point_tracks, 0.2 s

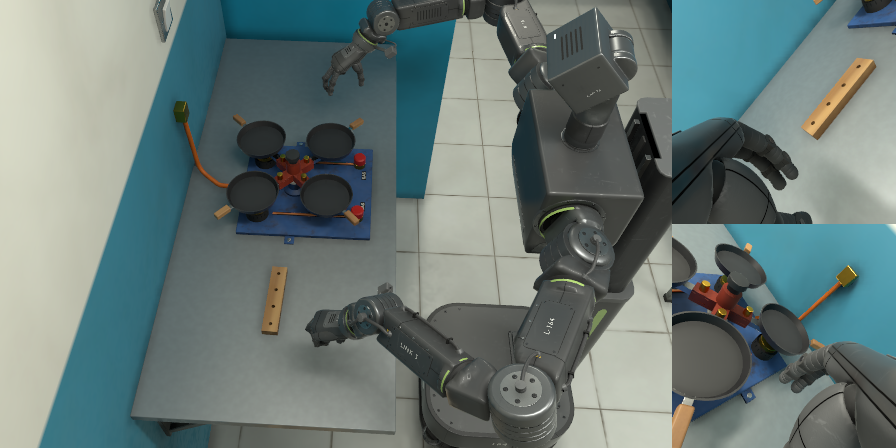R 24 -353 1625, 0 60 80, -94 27 -21, 74, tips 13 -4 104, 20 83 106, 5 83 105, -9 34 55, -18 33 50. L -12 226 1274, 0 59 81, 95 25 -19, 26, tips 12 -20 104, 20 -58 105, 6 -58 105, -8 -34 56, -18 -33 49. Base. Camera 1279, 0 -59 -81
0: (345.2, 46.8, 1.529)
1: (361.4, 81.2, 1.635)
2: (327.1, 89.4, 1.616)
3: (0.013, -0.004, 0.104)
4: (0.020, 0.083, 0.106)
5: (0.005, 0.083, 0.105)
6: (-0.009, 0.034, 0.055)
7: (-0.018, 0.033, 0.050)
10: (328.5, 306.6, 1.177)
11: (339.9, 338.6, 1.269)
12: (318.4, 332.1, 1.278)
13: (0.012, -0.020, 0.104)
14: (0.020, -0.058, 0.105)
15: (0.006, -0.058, 0.105)
16: (-0.008, -0.034, 0.056)
17: (-0.018, -0.033, 0.049)
base: (0.000, 0.000, 0.000)

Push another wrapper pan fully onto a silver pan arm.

0: (345.3, 44.7, 1.532)
1: (361.3, 78.8, 1.638)
2: (327.3, 87.6, 1.617)
10: (328.4, 306.7, 1.177)
11: (339.9, 338.7, 1.269)
12: (318.3, 332.2, 1.278)
14: (0.019, -0.059, 0.105)
